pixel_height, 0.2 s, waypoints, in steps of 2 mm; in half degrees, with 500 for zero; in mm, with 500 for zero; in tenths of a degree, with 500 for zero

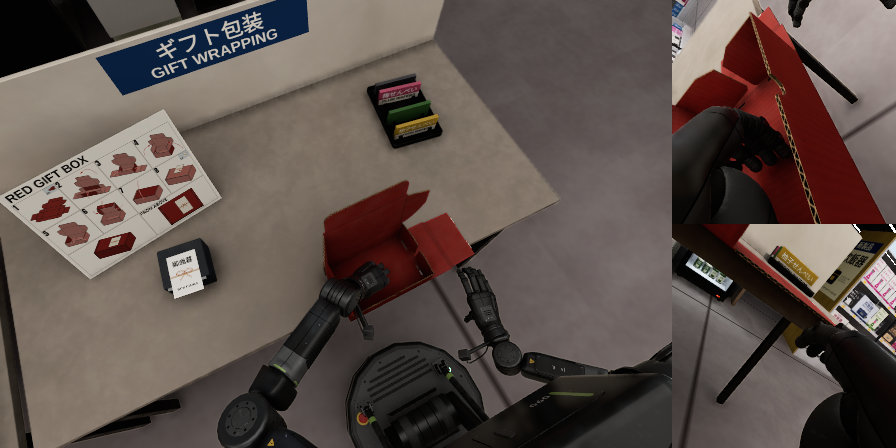R 386 1115 243, -11 85 52, -18 -53 83, 96, tips 15 -30 112, 21 123 112, 4 124 114, -13 124 110, -29 120 90. L 98 1020 243, -7 99 13, -85 1 -52, 62, tips 16 -8 124, 21 -83 125, 4 -86 125, -12 -86 122, -27 -89 109. Base. Camera 1818, 1 92 39, 100 -1 0

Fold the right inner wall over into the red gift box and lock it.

R457287349499500499500t500499500i500500499m500500500r500501500l500501499 L366289391498500503507t499500501i501486499m500501500r500501500l500500500 B500500500
